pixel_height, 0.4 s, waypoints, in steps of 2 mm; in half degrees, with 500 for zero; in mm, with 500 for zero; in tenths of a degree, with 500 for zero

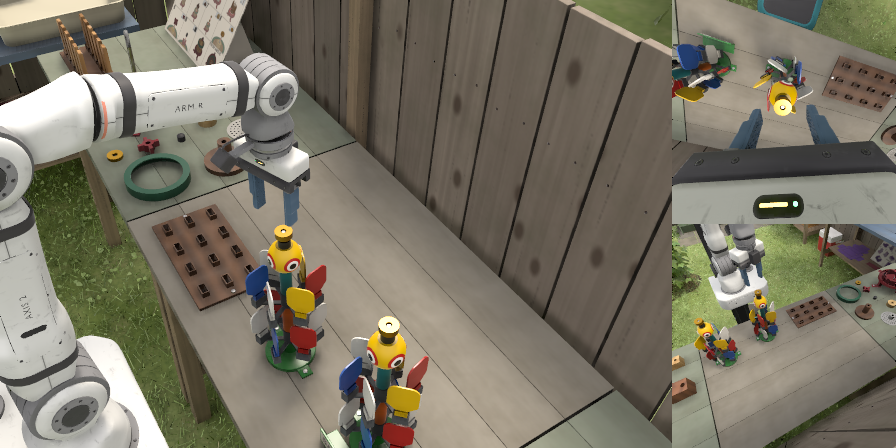R -90 704 790, 0 100 0, -79 0 61, 56. Base. Camera 1939, 1 68 73, 100 -1 0

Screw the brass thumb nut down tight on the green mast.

R248205633500500500514
